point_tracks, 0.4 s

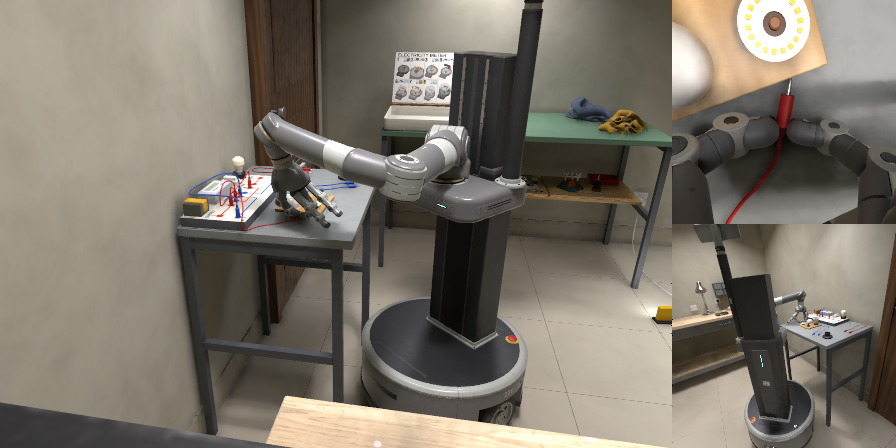R -105 -22 1550, 25 84 49, 79 12 -61, 6, tips 0 -16 157, 30 124 158, 0 12 160, -30 123 158. Base. Camera 1396, -1 -92 -39
0: (288.6, 180.9, 1.492)
1: (297.0, 215.3, 1.558)
2: (303.3, 216.3, 1.543)
3: (0.000, -0.016, 0.157)
4: (0.030, 0.124, 0.158)
5: (0.000, 0.012, 0.160)
6: (-0.030, 0.123, 0.158)
base: (0.000, 0.000, 0.000)

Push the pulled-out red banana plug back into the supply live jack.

0: (288.6, 180.9, 1.492)
1: (297.7, 215.4, 1.556)
2: (302.7, 216.2, 1.544)
3: (0.000, -0.012, 0.155)
4: (0.030, 0.110, 0.168)
5: (0.000, 0.004, 0.155)
6: (-0.030, 0.111, 0.168)
